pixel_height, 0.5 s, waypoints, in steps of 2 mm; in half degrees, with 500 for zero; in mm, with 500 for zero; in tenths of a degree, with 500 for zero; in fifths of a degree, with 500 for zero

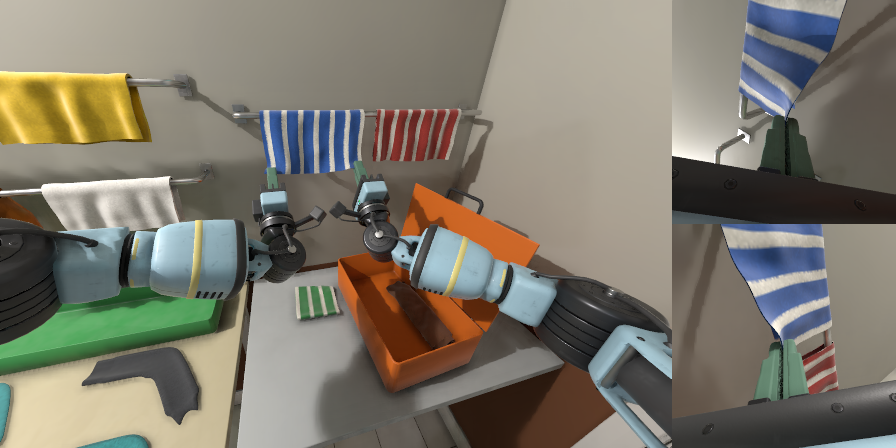R 55 144 556, -19 -52 83, 12 -85 -51, 2. L -145 146 500, -22 -52 82, -13 85 50, 2. Base. Head -5 29. Camera 1348, 0 48 88, 100 0 0

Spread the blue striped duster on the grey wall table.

R364168607470500493499 L269175607470499492498
